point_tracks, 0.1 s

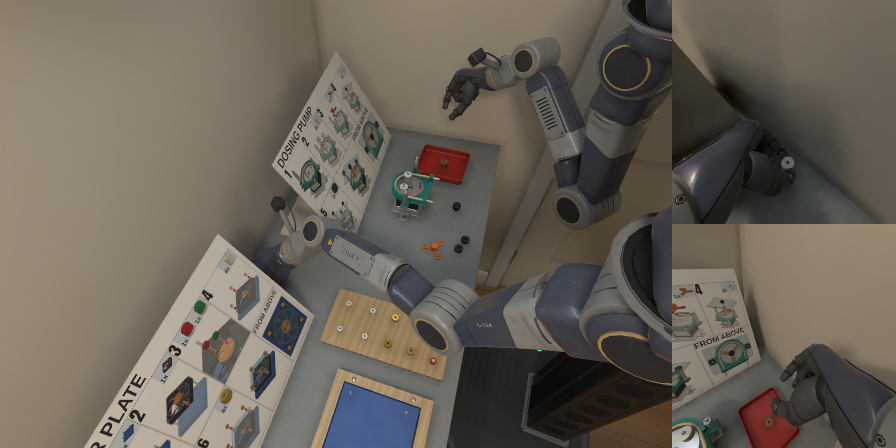R 279 -281 975, -33 62 71, -21 -78 59, 15, tips 15 26 124, 15 68 126, 6 43 74, -10 40 66, -21 39 60. L -186 100 960, -31 14 94, 74 -58 33, 5, tips 15 -33 124, 15 -62 125, 7 -43 72, -10 -40 64, -21 -39 58. Base. Camera 1635, -9 -59 -81
0: (477.3, 63.9, 0.890)
1: (451.6, 112.8, 0.965)
2: (446.2, 104.1, 0.985)
3: (0.015, 0.026, 0.124)
4: (0.015, 0.068, 0.126)
5: (0.006, 0.043, 0.074)
6: (-0.010, 0.040, 0.066)
7: (-0.021, 0.039, 0.060)
10: (265.3, 262.0, 0.848)
11: (262.1, 261.3, 0.965)
12: (253.8, 267.5, 0.956)
13: (0.015, -0.033, 0.124)
14: (0.015, -0.062, 0.125)
15: (0.007, -0.043, 0.072)
16: (-0.010, -0.040, 0.064)
17: (-0.021, -0.039, 0.058)
base: (0.000, 0.000, 0.000)

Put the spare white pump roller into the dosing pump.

0: (477.3, 64.0, 0.890)
1: (451.5, 112.7, 0.965)
2: (446.2, 104.2, 0.985)
3: (0.015, 0.025, 0.124)
4: (0.015, 0.067, 0.126)
10: (265.3, 261.9, 0.848)
11: (261.3, 261.8, 0.964)
12: (254.6, 266.9, 0.957)
13: (0.016, -0.044, 0.121)
14: (0.017, -0.052, 0.122)
15: (0.007, -0.043, 0.069)
16: (-0.010, -0.040, 0.061)
17: (-0.020, -0.040, 0.055)
